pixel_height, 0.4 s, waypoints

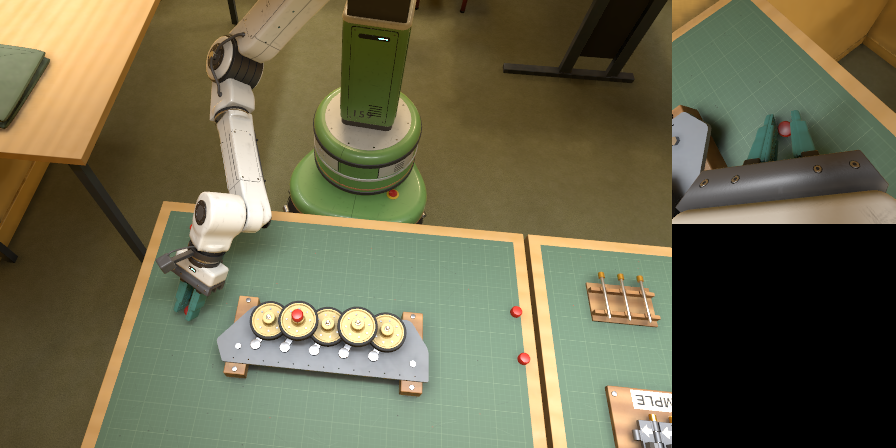R -284 926 350, -36 77 -53, -82 0 57, 22. Base. Camera 949, 1 86 51, 100 -1 0

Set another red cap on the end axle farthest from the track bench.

R186307026500500500478 B500500500
